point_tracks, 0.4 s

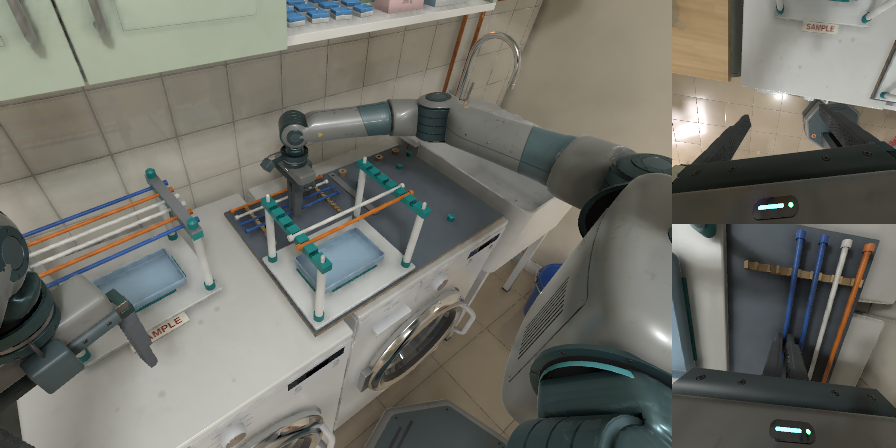R -116 -40 1046, -7 71 70, -60 -59 54, 7. L -286 210 433, -7 71 70, 57 -55 61, 128. Base. Camera 736, 7 -71 -70
0: (293.8, 175.4, 0.962)
1: (296.9, 211.8, 1.039)
2: (291.9, 206.5, 1.053)
10: (43.9, 353.3, 0.349)
11: (148.8, 352.6, 0.478)
12: (25.2, 458.9, 0.387)
base: (0.000, 0.000, 0.000)

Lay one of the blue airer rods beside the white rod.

0: (299.0, 159.3, 0.903)
1: (299.4, 197.1, 0.985)
2: (294.6, 191.7, 0.997)
10: (44.2, 353.1, 0.349)
11: (148.9, 352.4, 0.478)
12: (25.3, 458.7, 0.388)
